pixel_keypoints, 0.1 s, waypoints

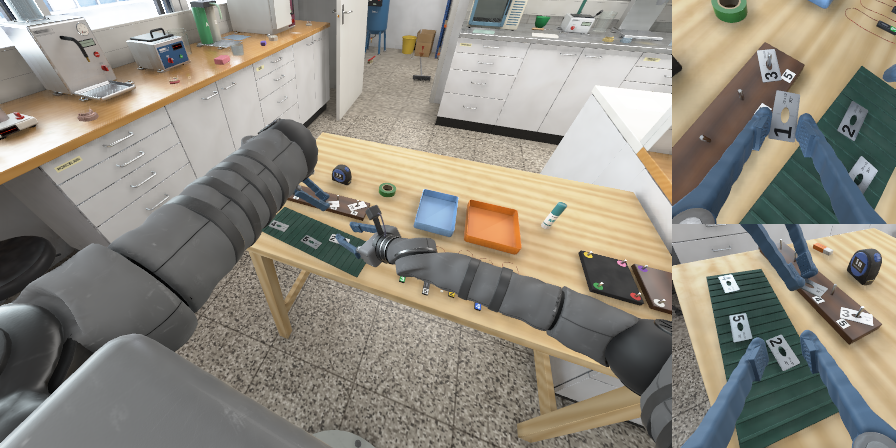R 35 27 748, -50 -17 85, 72 -62 30, 38. L -39 -72 856, 70 48 53, 4 71 -70, 28. Camera 628, 0 -70 -71

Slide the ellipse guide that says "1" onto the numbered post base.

R538527500 L468438488497469511494459502
